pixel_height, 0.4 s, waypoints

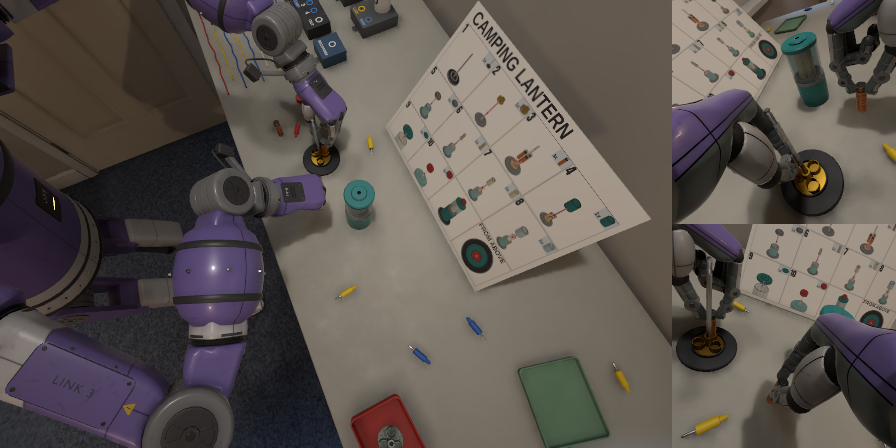R -105 606 263, -4 98 20, 98 0 20, 1, tips 15 36 124, 16 59 125, 6 44 68, -10 40 59. L -75 610 398, -10 98 -19, -83 2 55, 2, tips 15 -35 124, 16 -59 125, 7 -45 62, -11 -43 56. Base. Camera 681, -7 94 32, 100 8 0

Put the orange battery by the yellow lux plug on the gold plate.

R312192083500501499499t501511497i502488496m500500496r500501497 L322139071500500500498t501486496i502513496r500500500 B500500500
